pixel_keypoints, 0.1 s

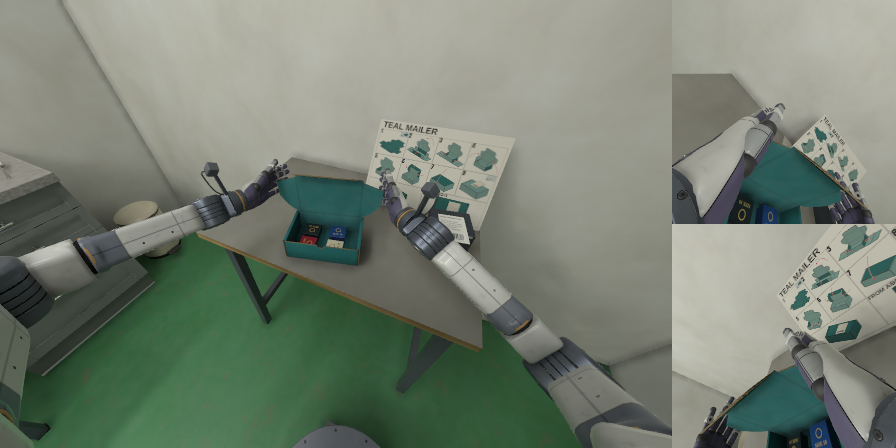R 76 -92 612, -89 -28 37, 47 -54 70, 30, tips 55 104 75, 27 143 97, 4 153 102, -18 145 97, -40 123 85. L -124 -115 637, 99 -6 14, 15 61 -78, 29, tips 56 -104 74, 27 -143 97, 5 -153 102, -17 -145 97, -40 -123 85. Base. Head 0 43. Camera 1341, 0 -73 -68

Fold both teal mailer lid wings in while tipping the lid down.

R568469487520459488528448488t501500500i499499501m500500500r500499500l500500500 L412445486457451480457436491i500500500m500500500r500499500l500501501 B500500500
